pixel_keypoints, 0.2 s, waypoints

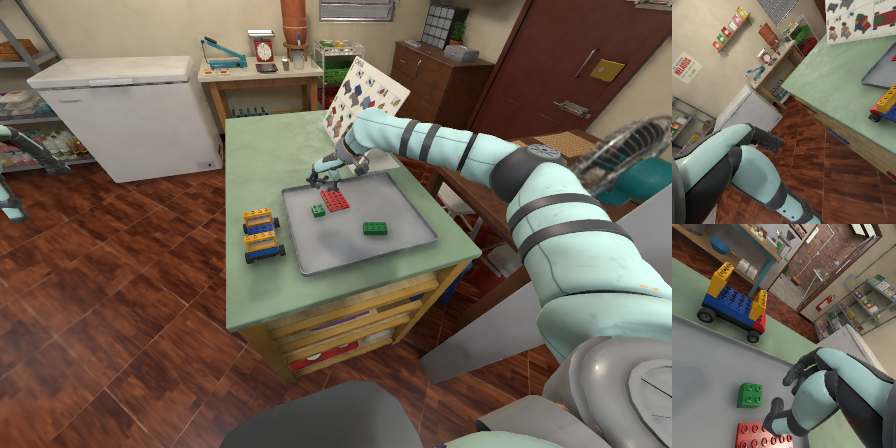R -32 -92 610, -4 68 73, -97 -19 12, 9, tips 14 24 91, 15 56 92, 5 36 63. L -392 -47 296, -4 67 74, 28 72 -63, 81, tips 13 10 103, 18 -89 104, 3 -89 105. Base. Head -17 41. Camera 482, 4 -67 -74

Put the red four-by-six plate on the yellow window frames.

R500385565504445554492440560t499495499i500495499m500500499 L111295501 B500500500
